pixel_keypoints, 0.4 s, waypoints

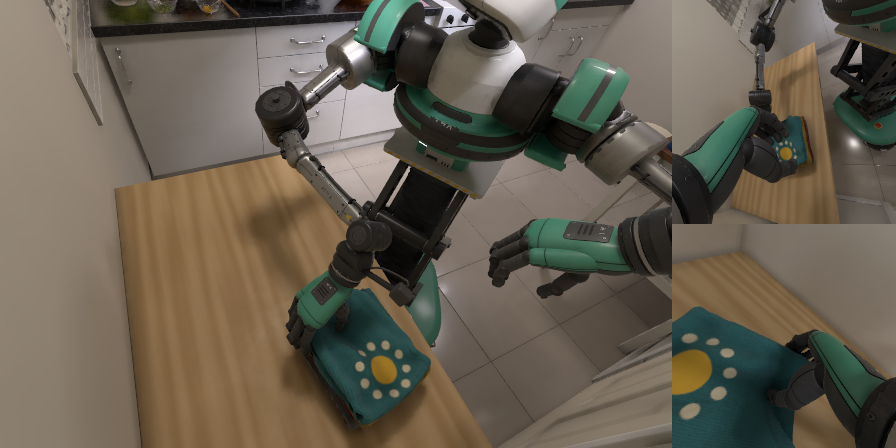R -24 208 642, -1 70 71, -82 41 -41, 58, tips 16 11 124, 21 83 125, 4 85 125, -12 79 122, -28 81 109. L 258 74 466, -7 67 74, 77 51 -39, 36, tips 15 -21 124, 21 -72 125, 4 -72 126, -12 -73 121, -27 -75 110. Base. Camera 1485, 11 -64 -76

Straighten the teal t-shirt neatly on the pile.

R479617482497653484465684487t499502500i500500501m500500500r500500500l500500500 L738490501709599499666561503t500500500i500500500m500500500r500501500l500501500 B500500500
